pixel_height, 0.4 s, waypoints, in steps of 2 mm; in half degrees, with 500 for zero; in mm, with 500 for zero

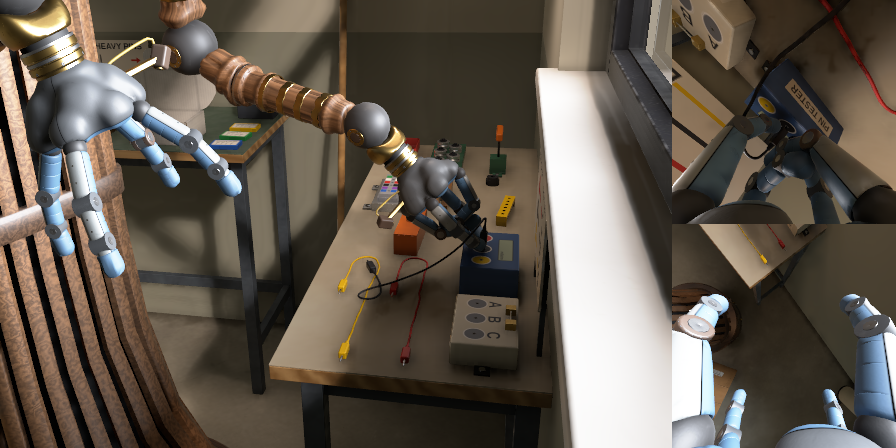R -232 328 789, 35 94 3, -7 5 -100, 195, tips 0 -110 179, 109 0 179, 0 109 179, -109 0 179. L 233 577 1222, 68 70 -21, -70 71 9, 0, tips 0 -21 143, 20 0 179, 0 23 110, -20 0 179. Camera 1507, -1 40 91, 100 4 0

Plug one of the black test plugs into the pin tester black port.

R142213589m500500500r500500500 L477231470t500487480i500500500m500503503r500500500
